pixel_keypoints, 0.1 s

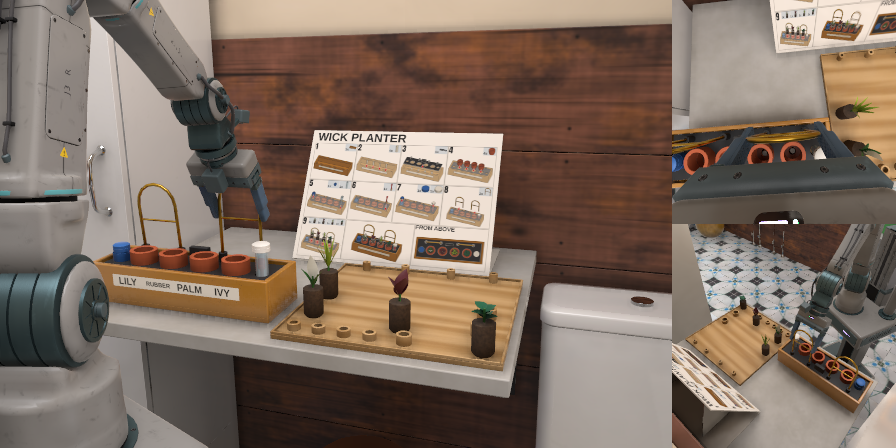R -171 -22 1131, 18 75 63, 94 6 -35, 85. Camera 427, -2 -97 -25

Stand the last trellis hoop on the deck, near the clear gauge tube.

R385405506382485503429490506
